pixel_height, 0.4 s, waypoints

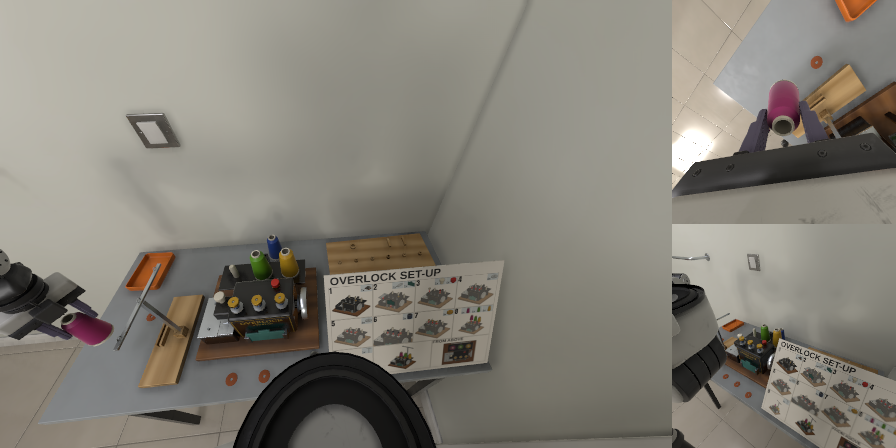R -578 532 202, -1 100 -1, 44 1 90, 42. Base. Camera 715, 0 72 69, 100 0 0

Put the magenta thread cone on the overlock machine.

R088273301500541499490
